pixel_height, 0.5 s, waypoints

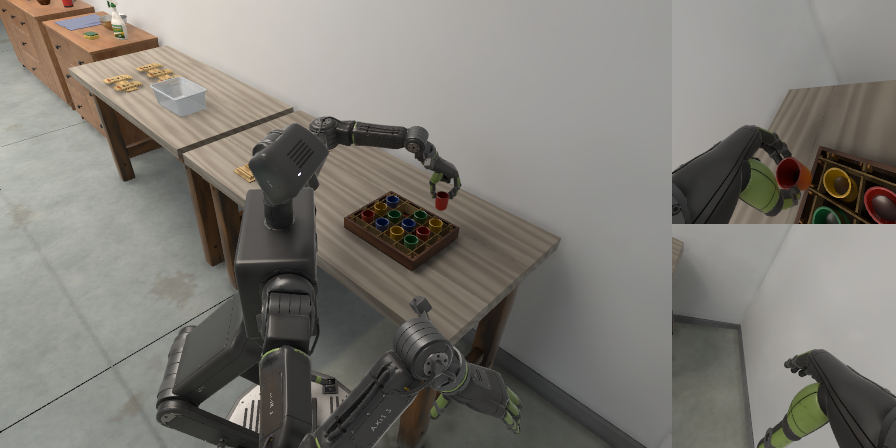R 219 720 417, 0 100 0, 100 0 5, 96, tips 15 -12 123, 21 106 124, 4 106 125, -13 107 122, -28 104 102. L 347 866 1265, 1 100 0, -100 1 -7, 37, tips 15 -19 124, 24 -72 125, 6 -71 125, -10 -41 58, -22 -41 52. Base. Camera 1012, 0 62 79, 100 0 0

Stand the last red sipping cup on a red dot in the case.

R469410292 L409191123500513501485t501493499i499503499m500504499r500500500l501501501 B500500500
